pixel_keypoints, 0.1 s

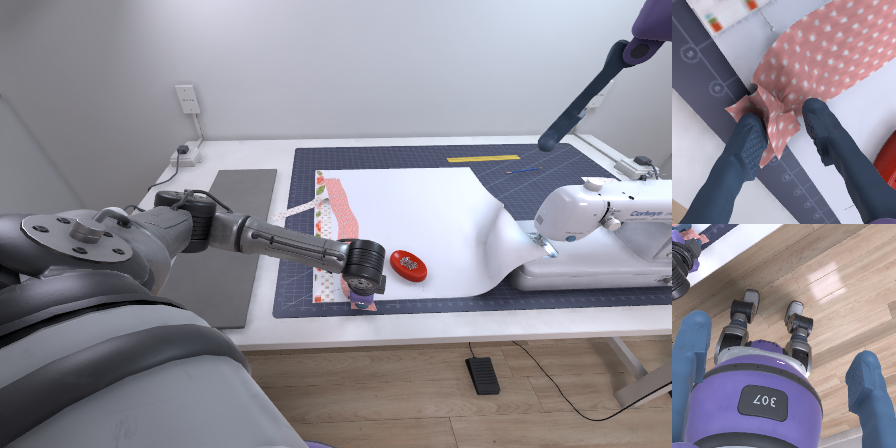R 255 -60 256, 0 75 67, 73 45 -51, 100. L 65 170 697, 7 47 88, 17 -87 46, 29. Camera 613, 0 -75 -67

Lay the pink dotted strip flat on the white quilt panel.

R887140506 L525591490526595494523630488
